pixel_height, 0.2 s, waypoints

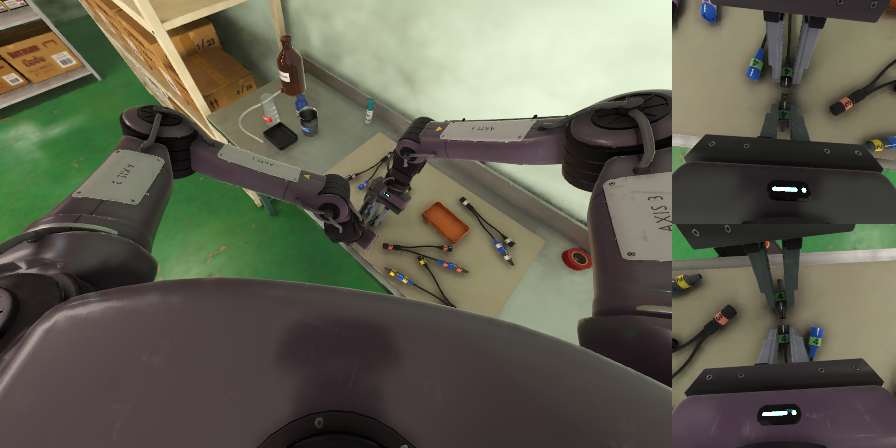R 119 611 325, -31 89 -34, -74 0 68, 16. L 80 612 282, 31 89 34, 74 0 -68, 15. Base. Camera 628, 0 89 45, 100 0 0

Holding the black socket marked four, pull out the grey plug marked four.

R374218017500500499484 L361232017500500500486 B500500500
